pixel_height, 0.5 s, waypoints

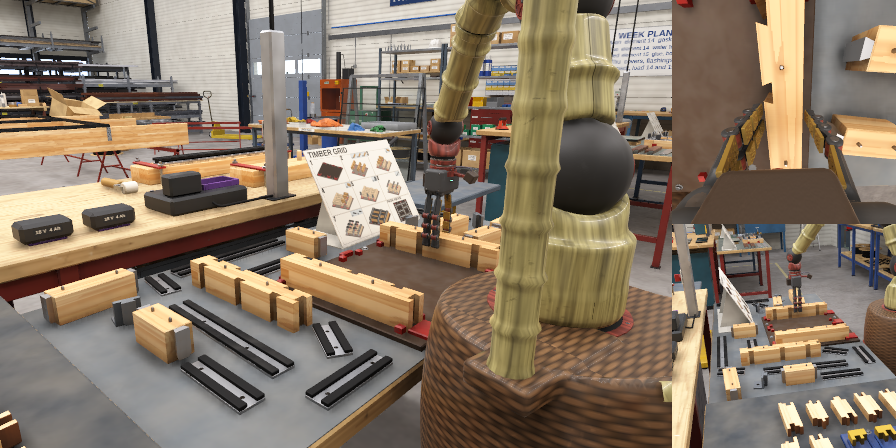R 267 368 1180, 0 100 0, 66 0 75, 63. Base. Camera 436, 0 27 96, 100 0 0

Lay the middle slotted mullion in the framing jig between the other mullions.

R424213132500500500505 B500500500
